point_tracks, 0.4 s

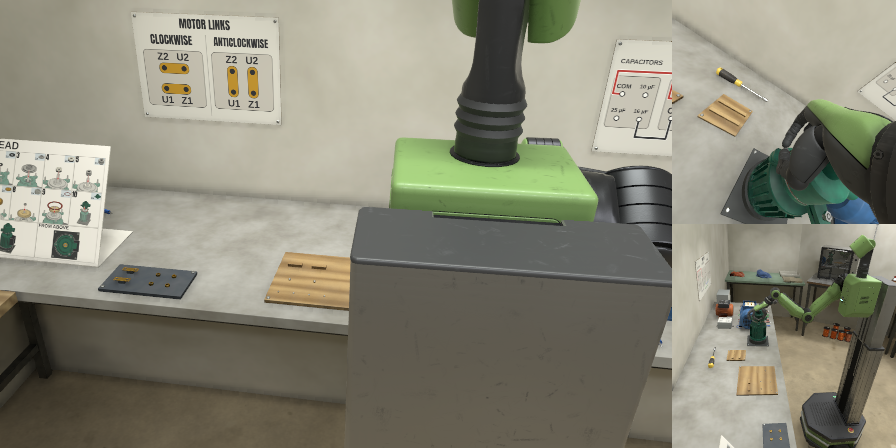R 373 -2 1272, -5 89 46, 18 -45 87, 32, tips 17 38 107, 18 57 109, 4 112 117, -15 109 111. Base. Camera 767, 2 -89 -46
0: (518.5, 170.6, 1.217)
1: (508.8, 227.5, 1.250)
2: (507.1, 216.7, 1.295)
3: (0.017, 0.038, 0.107)
4: (0.018, 0.057, 0.109)
5: (0.004, 0.112, 0.117)
6: (-0.015, 0.109, 0.111)
base: (0.000, 0.000, 0.000)

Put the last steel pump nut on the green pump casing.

0: (518.5, 172.0, 1.218)
1: (508.4, 227.1, 1.258)
2: (507.1, 219.5, 1.290)
3: (0.017, 0.040, 0.104)
4: (0.019, 0.051, 0.106)
